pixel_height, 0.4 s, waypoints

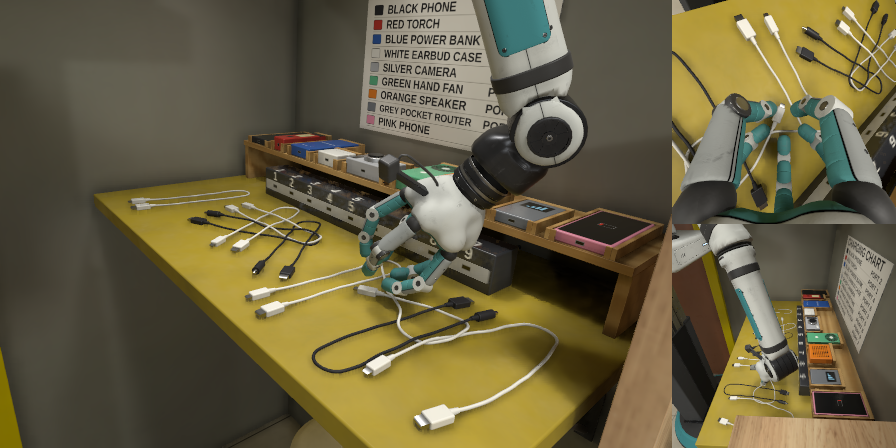R 76 251 555, -57 78 27, 62 19 76, 38, tips 0 -27 146, 25 -8 146, 16 22 146, -16 21 146, -25 -8 146. Base. Camera 300, 2 34 94, 100 -5 0

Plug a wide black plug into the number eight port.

R366264042496501491505t500498500i503500500m501502500r498502500l498499500 B500500500
